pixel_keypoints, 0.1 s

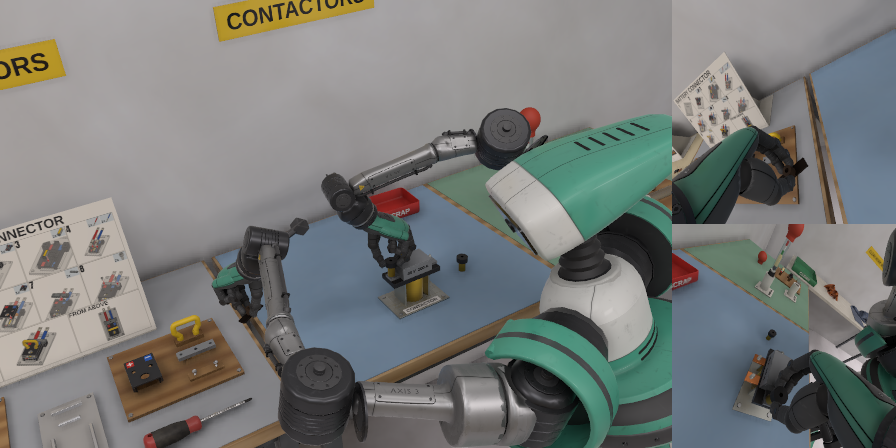R 114 76 1373, 8 85 52, 95 -22 22, 18, tips 17 30 124, 25 63 125, 6 63 125, -10 42 56, -22 42 51. L -169 163 1272, 9 85 51, 76 27 -59, 8, tips 15 -35 124, 23 -58 125, 6 -56 125, -10 -43 56, -22 -42 51. Base. Camera 896, -9 -85 -51

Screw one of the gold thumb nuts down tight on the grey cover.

R551479500549553504560553494t499514496i498493498m500495498r500500500l501499501 L402548500416627501409621498t501489497i499507497m500505497r500500500l500500500 B500500500
